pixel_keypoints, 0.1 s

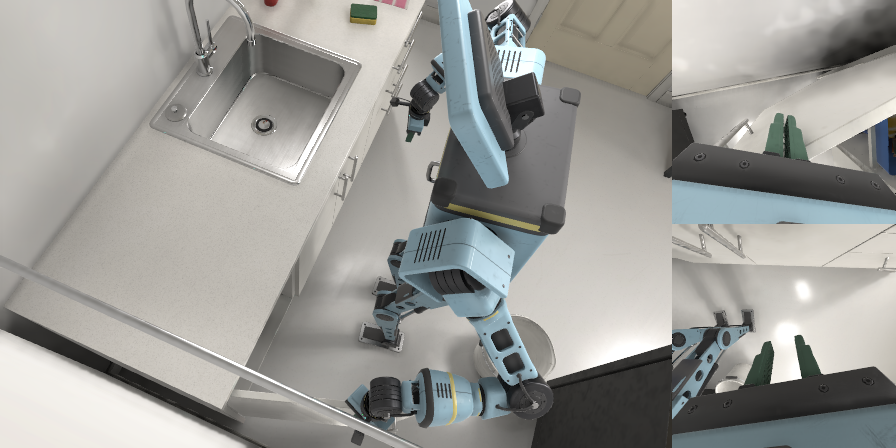R 260 -317 1723, -10 43 90, 14 -89 44, 30. L 54 499 1234, -27 57 78, -69 -68 26, 4. Base. Camera 2173, 7 -43 -90

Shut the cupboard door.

R580333500 L536753510517764512525779510 B500500500
